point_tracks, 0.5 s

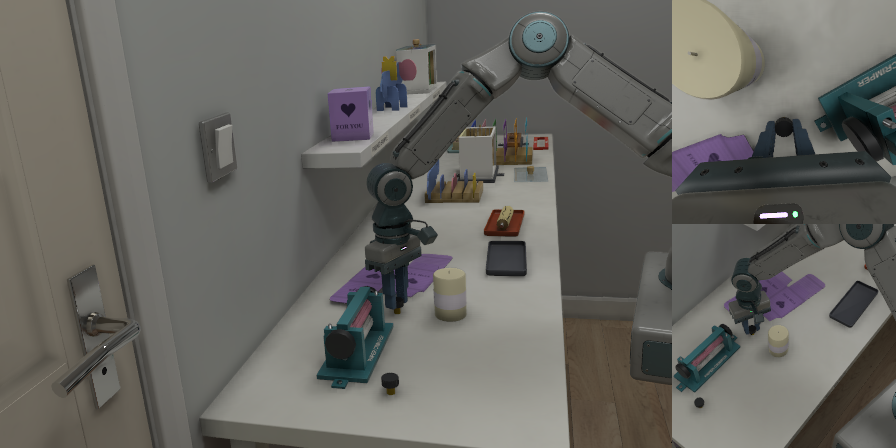R 114 142 1255, 8 95 29, -68 27 -68, 24. Base. Camera 543, -8 -95 -30
0: (391.7, 238.2, 1.219)
1: (402.4, 294.0, 1.270)
2: (388.0, 302.0, 1.240)
base: (0.000, 0.000, 0.000)

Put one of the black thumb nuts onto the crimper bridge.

0: (389.4, 220.8, 1.206)
1: (395.8, 279.8, 1.249)
2: (390.5, 283.6, 1.234)
